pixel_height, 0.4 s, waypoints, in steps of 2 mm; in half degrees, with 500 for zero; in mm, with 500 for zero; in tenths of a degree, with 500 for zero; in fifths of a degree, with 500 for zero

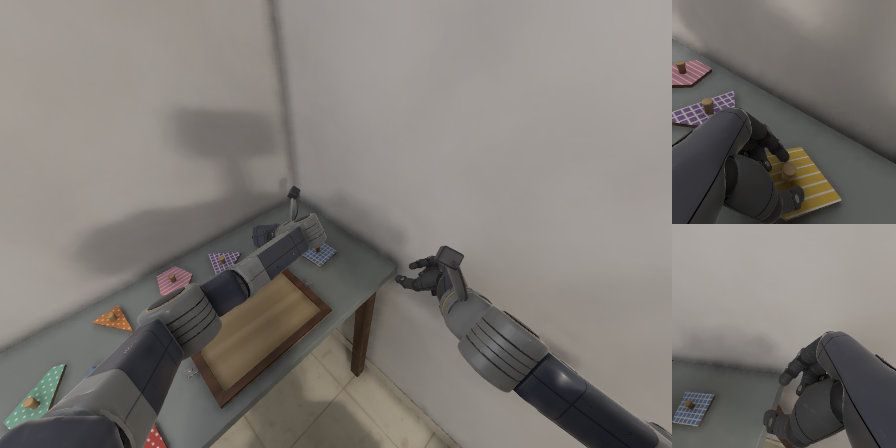R 141 427 340, -56 63 54, 70 1 71, 17, tips 15 24 124, 15 69 125, 6 43 74, -10 40 66, -22 39 60. L -196 571 602, -9 72 69, 99 0 13, 17, tips 15 -24 124, 15 -69 126, 6 -43 74, -10 -40 66, -22 -39 60. Base. Head 0 41. Camera 1359, 0 66 75, 100 0 0

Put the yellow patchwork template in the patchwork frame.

R408272466500500500499t500500500i500499500m500500500r500500500l500500500 L270234392500500500488t500492500i501510500m500499500r500499501l501500499 B500500500 E500500
